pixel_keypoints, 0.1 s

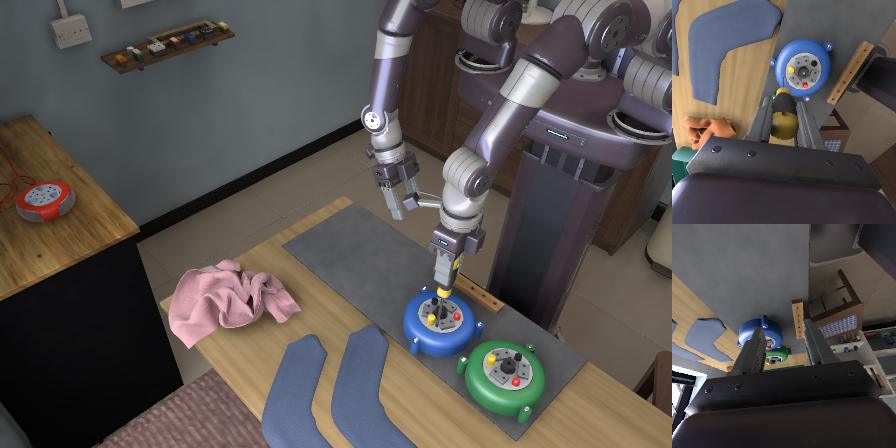R 163 -36 1256, 31 88 35, 74 -45 49, 52. L 207 86 1007, -1 75 66, 62 -52 59, 31. Base. Camera 976, 0 -75 -67

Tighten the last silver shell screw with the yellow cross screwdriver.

R555403500 L612500498603564496602583500 B500500500
